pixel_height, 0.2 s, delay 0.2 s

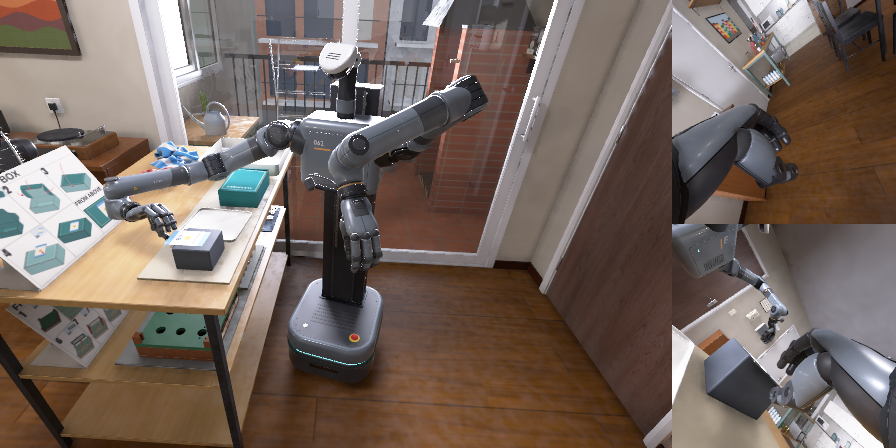R -491 584 885, 67 54 -51, 55 -82 -15, 30, tips 17 24 124, 26 70 125, 6 70 125, -15 70 121. L 58 466 614, 4 100 -7, -32 8 94, 30, tips 17 -24 124, 26 -70 125, 6 -70 125, -15 -70 121. Base. Camera 679, 2 52 85, 100 -4 0

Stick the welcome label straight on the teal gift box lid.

R170232096500500500499t500500500i500500500m500500500r500500500 L353259213500500500501t500500500i500500500r500500500 B500500500
